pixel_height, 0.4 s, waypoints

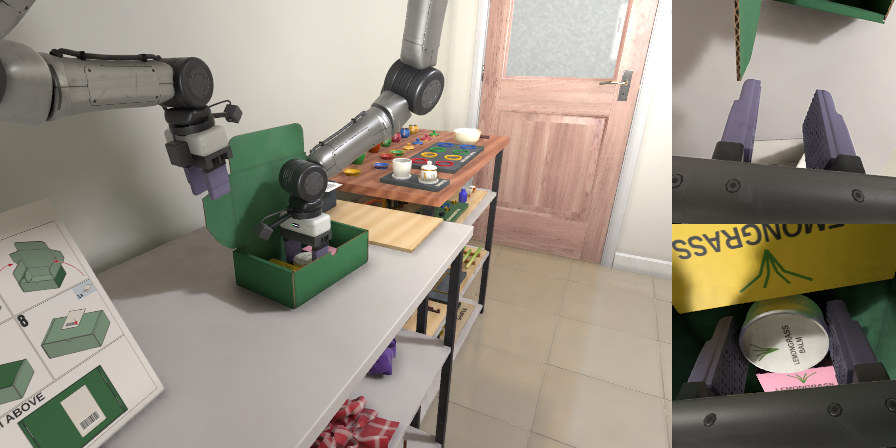R -67 428 866, 0 100 0, -79 0 61, 60. L -214 231 747, 11 98 14, 79 0 -61, 35. Base. Camera 457, 0 37 93, 100 1 0

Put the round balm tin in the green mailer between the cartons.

R306261024500500500515 L209186226 B500500500
